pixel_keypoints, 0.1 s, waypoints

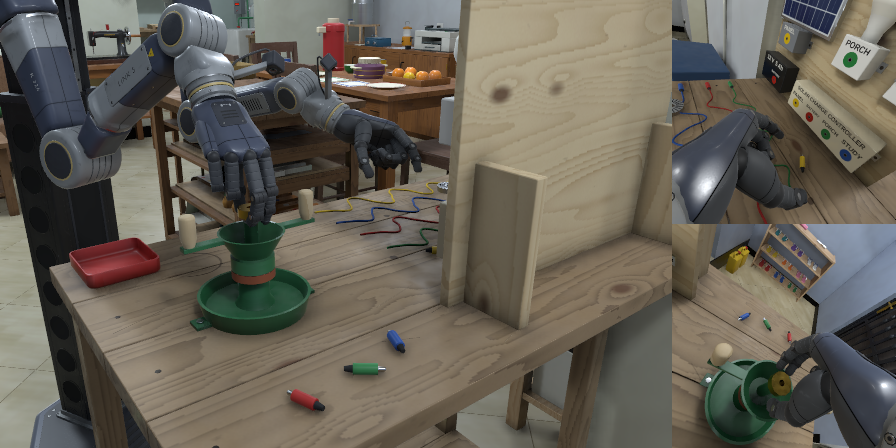R -111 -19 741, 1 93 36, 53 30 -79, 39, tips 15 20 125, 24 74 125, 6 74 125, -10 40 66, -22 39 59. L 97 -95 989, 28 83 -48, -94 13 -32, 50, tips 15 -2 125, 15 -92 125, 6 -43 75, -9 -40 66, -21 -39 60. Base. Camera 1209, 0 -93 -36

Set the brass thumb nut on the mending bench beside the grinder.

R409335500411466501417486498t500499500i500501500m500499500r500500500l500500500 L534338500538419501573413499t500500500i500500500m500500500r500500500l500501499 B500500500
